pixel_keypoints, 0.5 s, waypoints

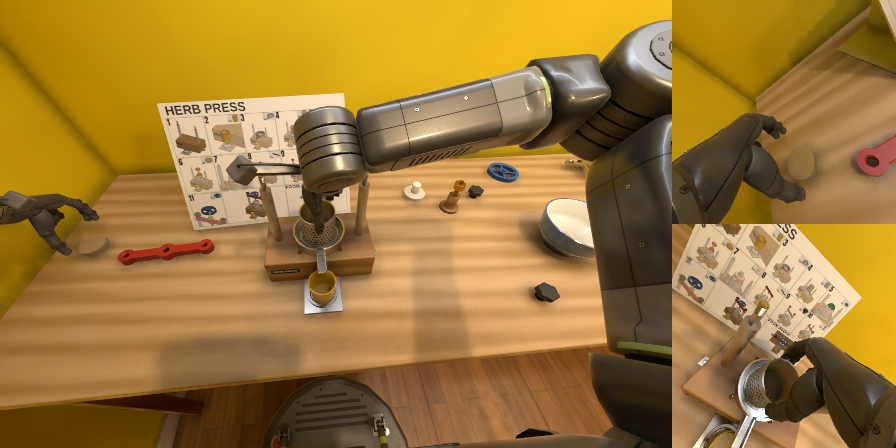R -37 -23 464, 0 66 75, -14 -74 65, 66, tips 15 6 125, 24 87 125, 7 87 125, -10 41 58, -21 41 52. L -598 19 546, -1 66 76, 14 75 -65, 85, tips 15 3 124, 24 -97 125, 7 -97 125, -10 -41 66, -21 -39 59. Base. Head -5 45. Camera 488, 1 -65 -76

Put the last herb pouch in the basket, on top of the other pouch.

R475401502482500512479462492t500513500i500493500m500493500r499502498l500501498 L193452500230536505254487496t500499500i500500500m500500500r500500500l500500500 B500500500 E499500
